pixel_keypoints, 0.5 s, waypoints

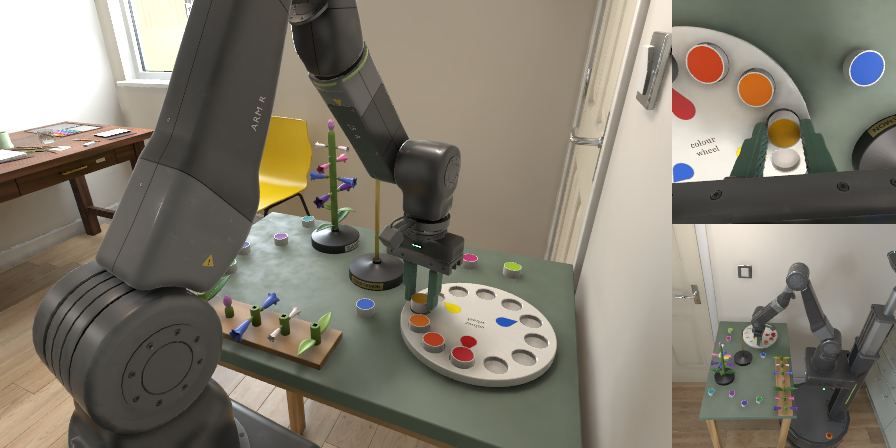R 142 121 701, 3 90 43, -76 -26 60, 31. Base. Camera 1258, -3 -90 -43

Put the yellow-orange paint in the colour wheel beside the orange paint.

R588519506600625500568603511 B500500500
